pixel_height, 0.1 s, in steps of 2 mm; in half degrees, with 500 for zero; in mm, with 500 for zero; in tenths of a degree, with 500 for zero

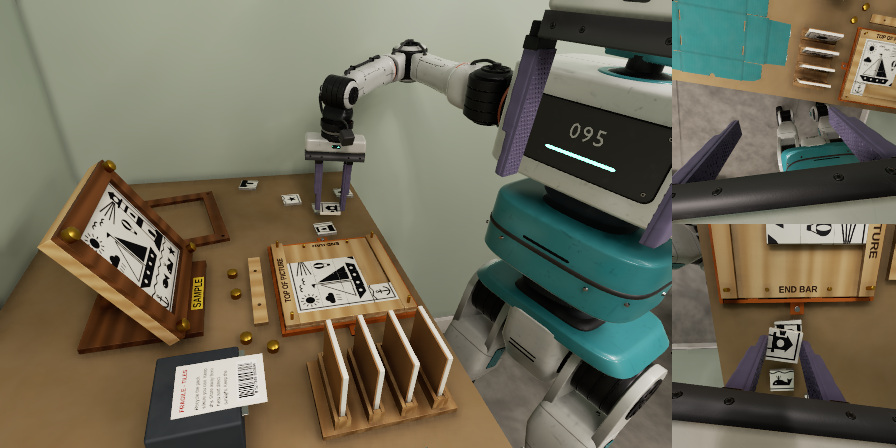R 8 458 814, -3 100 -1, -100 -4 -8, 47. L 220 154 314, 0 100 0, -52 0 86, 128. Base. Camera 1391, 2 53 85, 100 -5 0

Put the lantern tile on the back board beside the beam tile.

R319212467499495502490 L573191619500500500500 B500500500
